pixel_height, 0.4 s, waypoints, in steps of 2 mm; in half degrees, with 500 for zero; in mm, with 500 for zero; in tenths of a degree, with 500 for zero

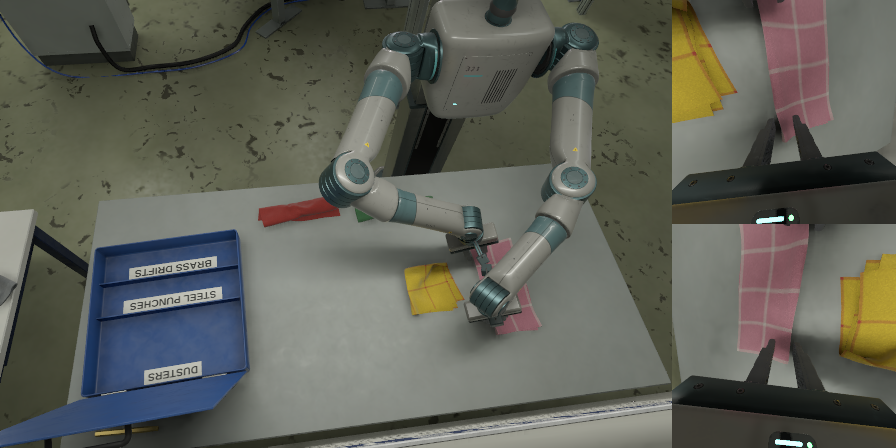R 465 1133 480, 41 91 5, -90 42 -10, 33. L 488 1133 289, 41 91 6, 90 -41 11, 33. Base. Camera 2045, 3 89 45, 100 -4 0

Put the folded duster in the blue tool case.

R477248481497494514503 L499311481497494514505 B500500500
